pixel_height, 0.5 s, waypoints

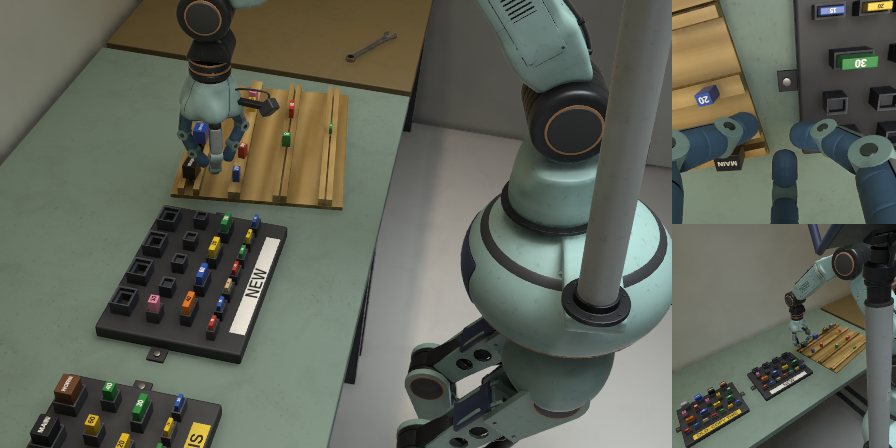R -137 753 1009, 0 100 -2, -72 -1 -70, 21, tips 0 -28 147, 12 7 147, -12 7 147. Base. Camera 864, 4 65 76, 100 -7 0

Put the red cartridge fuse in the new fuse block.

R228126110502593499501t500500500i501500500m500500500 B500500500
